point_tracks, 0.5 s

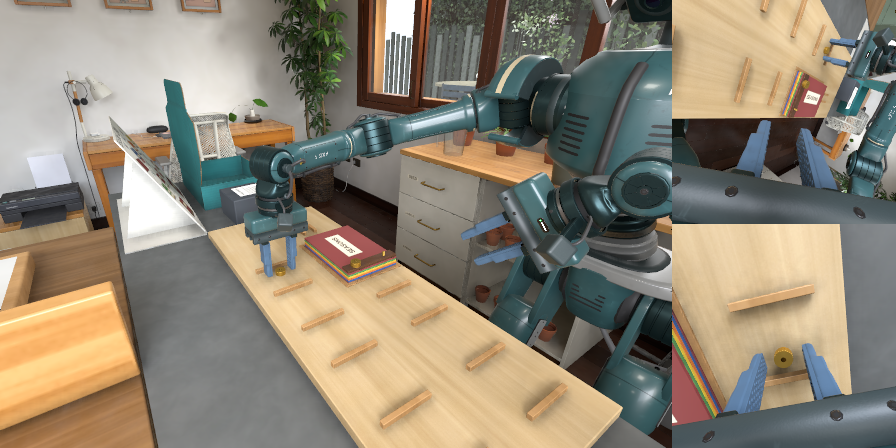R -113 84 723, 0 91 42, -84 23 -50, 40. L 206 31 520, -52 35 78, -45 -89 10, 30. Base. Camera 423, -1 -90 -43
0: (274.5, 209.9, 0.673)
1: (292.3, 260.8, 0.738)
2: (265.2, 269.4, 0.708)
10: (560.8, 214.1, 0.427)
11: (468.7, 229.1, 0.523)
12: (485.5, 260.1, 0.518)
base: (0.000, 0.000, 0.000)

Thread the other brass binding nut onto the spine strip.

0: (274.9, 211.6, 0.674)
1: (283.8, 265.1, 0.729)
2: (274.7, 268.0, 0.719)
10: (560.9, 214.1, 0.427)
11: (468.8, 229.1, 0.523)
12: (485.6, 260.1, 0.518)
